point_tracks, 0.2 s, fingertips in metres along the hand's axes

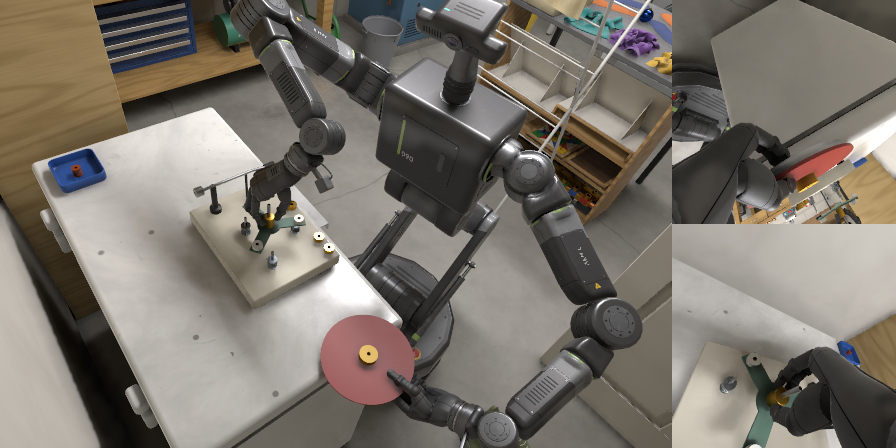R -143 -16 1022, -11 65 75, -96 13 -24, 17, tips 15 32 124, 24 64 125, 6 63 126, -10 41 56, -22 42 51. L 108 306 946, -72 -68 16, 29 -50 -82, 10, tips 15 -35 124, 23 -60 125, 6 -60 125, -10 -43 56, -22 -41 51. Base. Camera 1756, 10 -65 -75
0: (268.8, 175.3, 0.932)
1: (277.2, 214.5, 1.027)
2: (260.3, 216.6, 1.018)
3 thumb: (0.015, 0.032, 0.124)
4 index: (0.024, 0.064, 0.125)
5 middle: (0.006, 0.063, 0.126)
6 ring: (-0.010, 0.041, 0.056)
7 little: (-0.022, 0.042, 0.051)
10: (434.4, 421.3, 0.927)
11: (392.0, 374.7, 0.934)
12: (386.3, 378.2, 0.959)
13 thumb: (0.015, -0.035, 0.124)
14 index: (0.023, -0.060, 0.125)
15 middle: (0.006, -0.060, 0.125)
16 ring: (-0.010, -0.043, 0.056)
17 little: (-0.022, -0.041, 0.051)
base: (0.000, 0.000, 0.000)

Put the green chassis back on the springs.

0: (270.5, 174.7, 0.934)
1: (275.0, 213.6, 1.029)
2: (265.7, 216.7, 1.020)
3 thumb: (0.016, 0.044, 0.121)
4 index: (0.023, 0.057, 0.124)
5 middle: (0.006, 0.057, 0.123)
6 ring: (-0.010, 0.042, 0.056)
7 little: (-0.021, 0.041, 0.051)
10: (434.3, 420.8, 0.926)
11: (391.3, 374.7, 0.937)
12: (387.4, 377.0, 0.953)
13 thumb: (0.021, -0.080, 0.096)
14 index: (0.018, -0.029, 0.107)
15 middle: (0.004, -0.034, 0.109)
16 ring: (-0.010, -0.044, 0.056)
17 little: (-0.021, -0.041, 0.052)
